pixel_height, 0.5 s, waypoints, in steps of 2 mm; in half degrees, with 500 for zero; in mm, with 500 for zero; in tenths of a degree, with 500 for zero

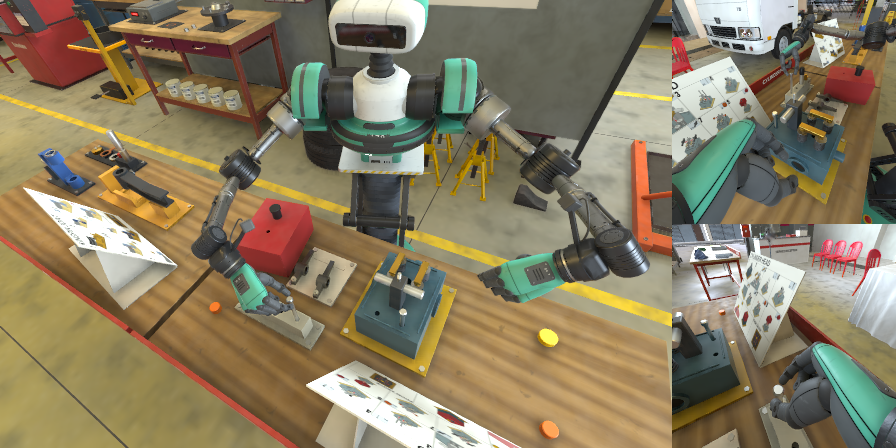R -182 675 393, 58 80 16, 26 0 -96, 11, tips 15 28 124, 15 65 126, 6 43 74, -10 40 66, -22 39 59. L 273 606 392, -19 84 51, 94 -1 35, 12, tips 15 -28 124, 15 -66 126, 6 -43 74, -10 -40 66, -22 -39 60. Base. Camera 1647, -7 73 68, 100 10 0

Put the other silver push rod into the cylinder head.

R287299484500500500489t501510498i502488497m500500498r500501498l501501499 L490272520500500500499t500500500i500500500m500500500r500500499l500500500 B500500500
